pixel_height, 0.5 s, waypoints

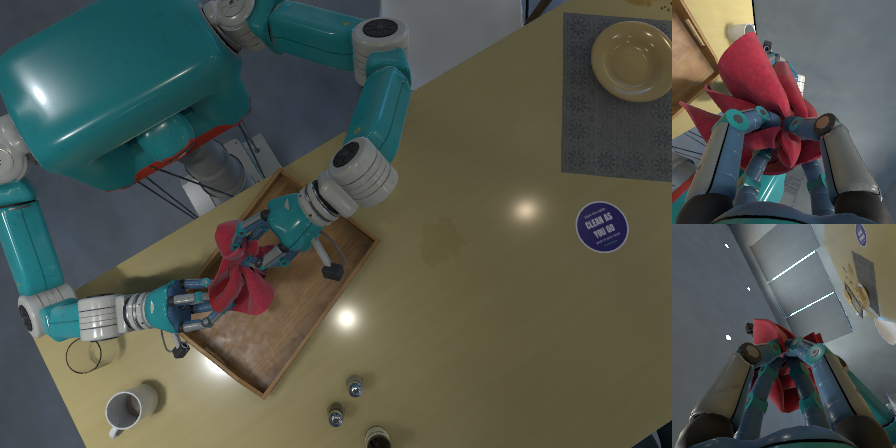R -184 718 -9, 99 -10 14, -12 23 97, 3, tips 0 -7 125, 6 0 123, 0 9 127, -8 0 125. L -138 642 53, -77 42 -47, 11 -64 -76, 9, tips 0 8 121, 13 0 119, 0 -14 122, -14 0 123. Camera 1106, -1 99 15, 100 1 0

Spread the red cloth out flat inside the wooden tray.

R218306401413514500497t500531475i463500464m500454457r542500459 L254264451498490501491t500477481i471500479m500535471r536500469
